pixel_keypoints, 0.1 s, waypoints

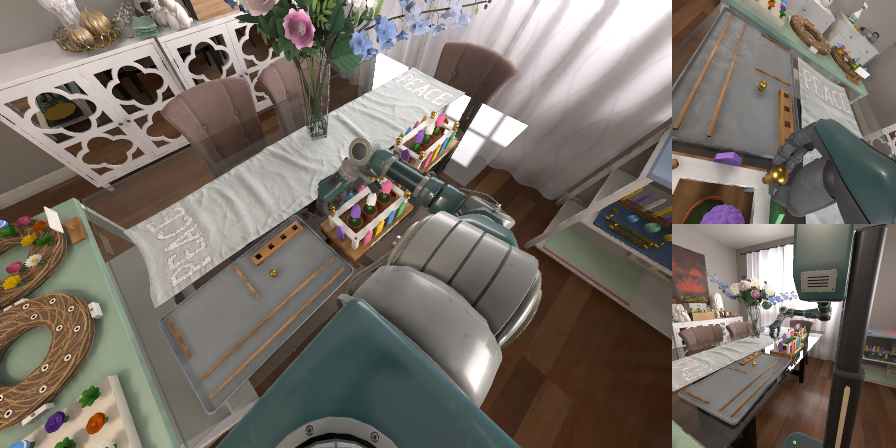R -11 -50 740, 0 50 87, -92 33 -19, 17, tips 15 30 124, 24 62 125, 6 62 126, -10 43 56, -22 42 51. Base. Head -46 60. Camera 755, 0 -49 -87

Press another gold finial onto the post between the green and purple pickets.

R496445508499477507492481510t501514496i499493498m500494498r500499500l500500500 B500500500 E502500
